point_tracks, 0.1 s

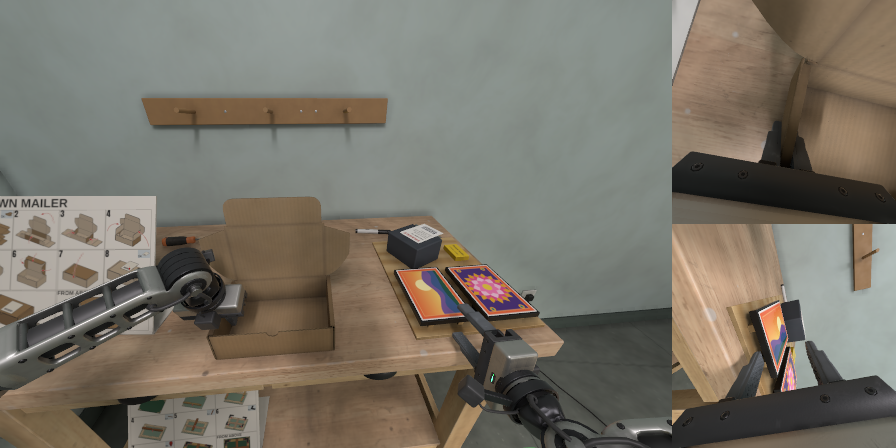R 246 195 449, -11 -32 94, -2 -95 -32, 58. L -238 212 514, -3 66 75, 100 -4 8, 9. Base. Camera 1329, 0 -88 -47
0: (514.1, 383.8, 0.336)
1: (458.9, 339.3, 0.461)
2: (465.4, 306.7, 0.436)
10: (207.2, 295.8, 0.423)
11: (234.5, 318.2, 0.515)
12: (221.1, 319.2, 0.512)
base: (0.000, 0.000, 0.000)

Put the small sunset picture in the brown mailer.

0: (505.6, 378.2, 0.352)
1: (454.5, 336.7, 0.477)
2: (460.5, 305.1, 0.452)
10: (207.2, 295.7, 0.423)
11: (233.6, 318.2, 0.515)
12: (222.2, 319.0, 0.513)
